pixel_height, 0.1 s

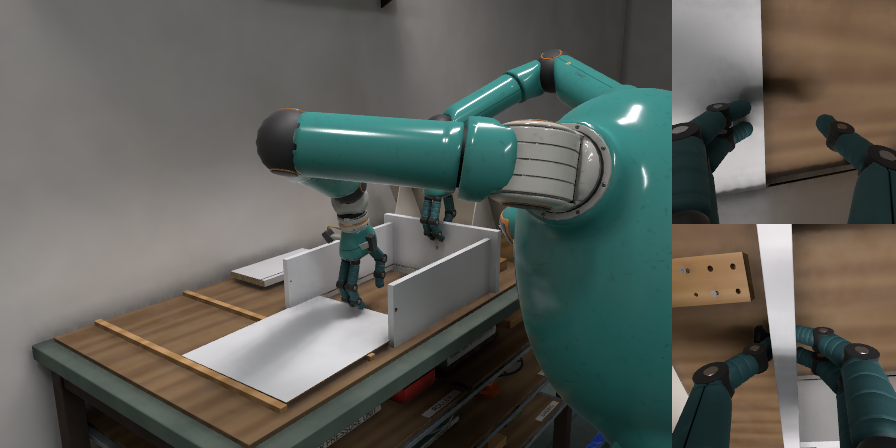R 231 359 1359, 2 100 1, -67 2 -74, 9, tips 0 -12 145, 12 14 145, -12 14 145. L 53 424 1165, 17 97 19, 63 -25 73, 60, tips 0 39 145, 12 -38 147, -12 -38 147. Base. Camera 480, -1 24 97, 100 3 0

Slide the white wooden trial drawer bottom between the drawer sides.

R440233119500500500491t500530483i500477489m500475487 L367290056500500500500t500500500i500500501m500500499 B500500500
